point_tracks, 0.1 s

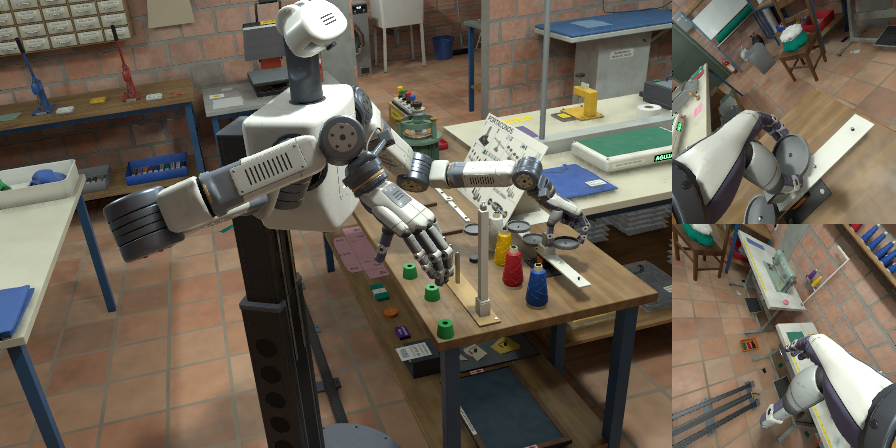R 120 62 989, 9 90 43, 82 18 -54, 96, tips 15 -12 123, 21 106 124, 4 106 125, -13 107 122, -28 104 102. L 636 41 1740, 10 92 37, -99 8 7, 64, tips 16 -6 124, 24 -85 126, 5 -86 126, -10 -43 56, -22 -41 51. Base. Camera 976, -10 -89 -44
0: (408.0, 192.3, 0.937)
1: (379.7, 254.9, 1.020)
2: (445.3, 270.5, 0.957)
3: (0.015, -0.012, 0.123)
4: (0.021, 0.106, 0.124)
5: (0.004, 0.106, 0.125)
6: (-0.013, 0.107, 0.122)
7: (-0.028, 0.104, 0.102)
10: (566.9, 197.2, 1.695)
11: (549.8, 239.2, 1.743)
12: (581.0, 236.7, 1.737)
13: (0.016, -0.006, 0.124)
14: (0.024, -0.085, 0.126)
15: (0.005, -0.086, 0.126)
16: (-0.010, -0.043, 0.056)
17: (-0.022, -0.041, 0.051)
base: (0.000, 0.000, 0.000)

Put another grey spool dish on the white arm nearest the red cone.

0: (408.0, 192.2, 0.937)
1: (379.6, 254.8, 1.020)
2: (445.2, 270.4, 0.957)
10: (565.2, 200.4, 1.692)
11: (550.8, 241.9, 1.741)
12: (576.5, 239.8, 1.736)
13: (0.017, -0.025, 0.123)
14: (0.023, -0.075, 0.125)
15: (0.005, -0.078, 0.125)
16: (-0.010, -0.043, 0.055)
17: (-0.021, -0.041, 0.051)
